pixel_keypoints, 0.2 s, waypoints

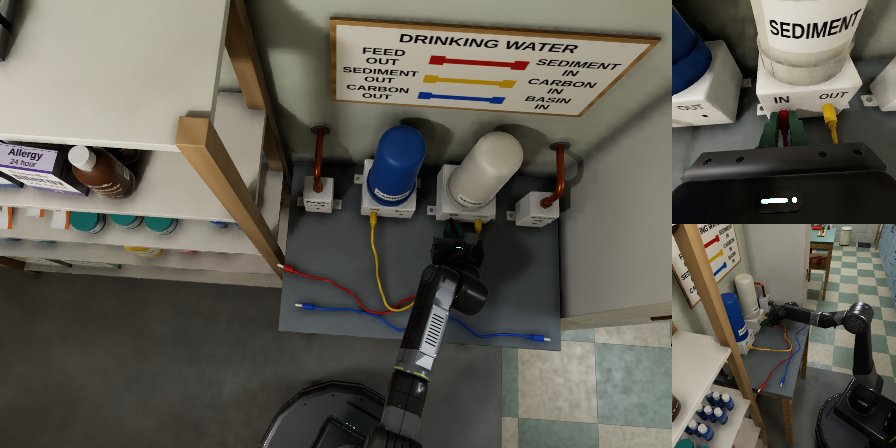R 281 5 1280, 5 -63 77, 100 7 -1, 14. Base. Camera 1295, 0 -23 -97

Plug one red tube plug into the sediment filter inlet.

R620546501610495500618495500 B500500500
